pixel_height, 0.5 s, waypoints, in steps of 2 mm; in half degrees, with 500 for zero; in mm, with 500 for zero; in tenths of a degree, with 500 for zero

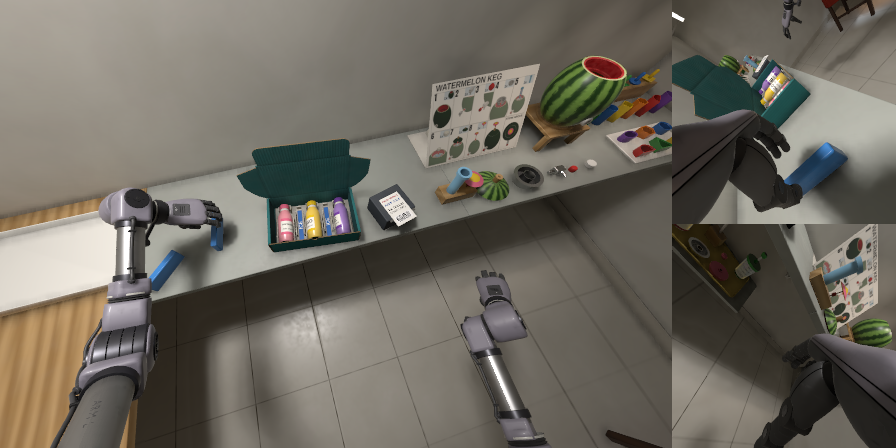R 490 803 133, 49 87 -5, 2 4 100, 96, tips 15 -12 123, 26 105 124, 5 106 125, -16 106 122, -40 102 103. L -412 689 334, -4 97 24, -98 0 -19, 45, tips 15 -17 124, 23 -77 125, 5 -77 125, -14 -78 122, -35 -78 109. Base. Camera 1543, 0 90 44, 100 0 0

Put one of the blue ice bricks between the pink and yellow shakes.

R485294370t500500500r500500500 L212228406500500500493t500497500i500502500m500502500r500502500l500503500 B500500500
